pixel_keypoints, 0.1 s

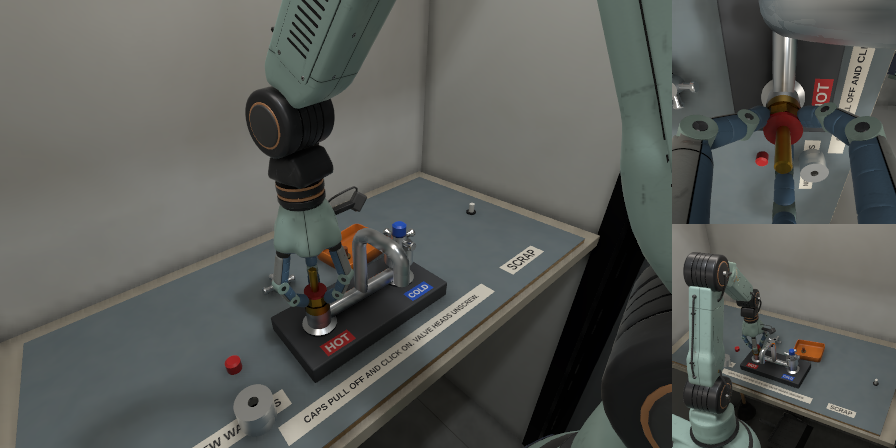R -30 98 517, 8 86 51, 13 50 -86, 27, tips 0 -22 145, 18 11 145, -18 11 145. Base. Camera 456, -8 -86 -51

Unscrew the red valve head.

R468491497473588483484606515t500530482i467477473m532479474
